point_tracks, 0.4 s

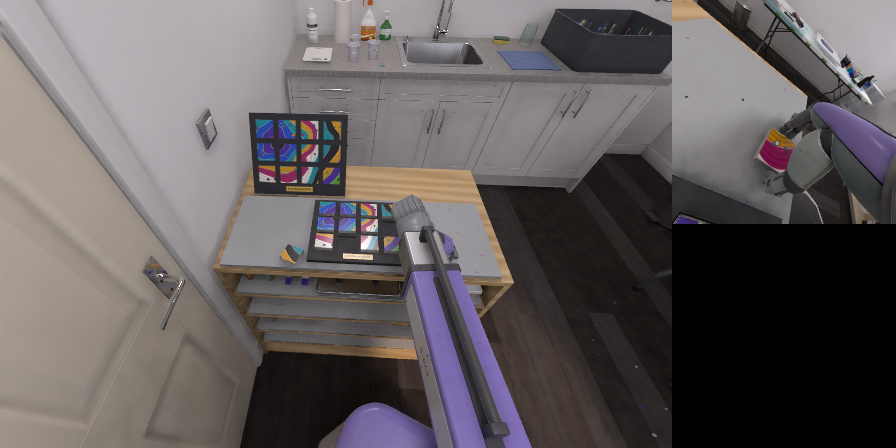R 290 100 862, 0 65 76, 99 11 -9, 62, tips 15 9 122, 24 86 123, 6 86 123, -8 31 78, -18 32 70. Base. Camera 751, 0 -65 -76
0: (443.3, 231.2, 0.770)
1: (417.8, 254.7, 0.865)
2: (445.8, 258.0, 0.858)
3: (0.015, 0.009, 0.122)
4: (0.024, 0.086, 0.123)
5: (0.006, 0.086, 0.123)
6: (-0.008, 0.031, 0.078)
7: (-0.018, 0.032, 0.070)
base: (0.000, 0.000, 0.000)

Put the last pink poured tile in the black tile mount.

0: (443.3, 231.2, 0.770)
1: (419.9, 254.9, 0.865)
2: (443.7, 257.8, 0.858)
3: (0.015, 0.012, 0.122)
4: (0.024, 0.078, 0.123)
5: (0.006, 0.078, 0.123)
6: (-0.008, 0.031, 0.077)
7: (-0.018, 0.033, 0.070)
